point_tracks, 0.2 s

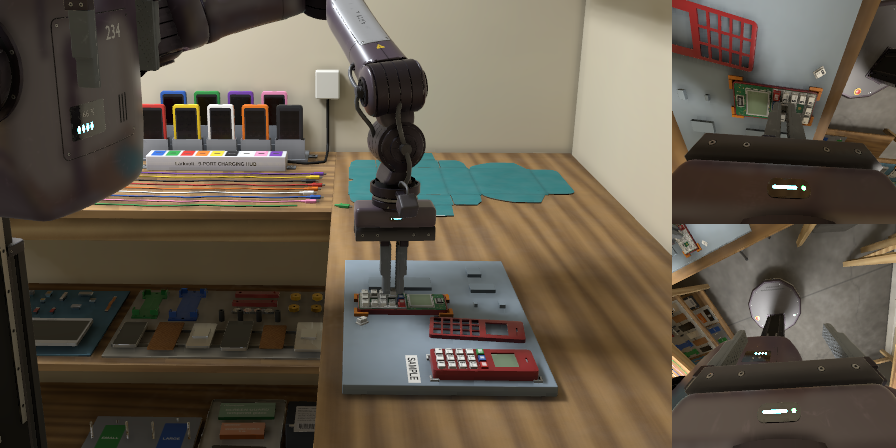R -222 -162 885, 0 95 32, -29 30 -91, 110. L 82 86 1238, 0 95 31, -100 1 -3, 8. Base. Camera 530, 0 -95 -32
0: (110.6, -57.0, 0.847)
1: (150.2, 57.5, 0.944)
2: (85.0, 74.8, 0.826)
10: (393.7, 203.3, 1.200)
11: (382.2, 283.2, 1.237)
12: (401.3, 283.0, 1.238)
base: (0.000, 0.000, 0.000)

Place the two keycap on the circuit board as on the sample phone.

0: (110.4, -57.2, 0.846)
1: (150.0, 57.4, 0.943)
2: (84.7, 74.7, 0.825)
10: (393.9, 205.6, 1.206)
11: (383.2, 284.6, 1.245)
12: (400.5, 284.8, 1.244)
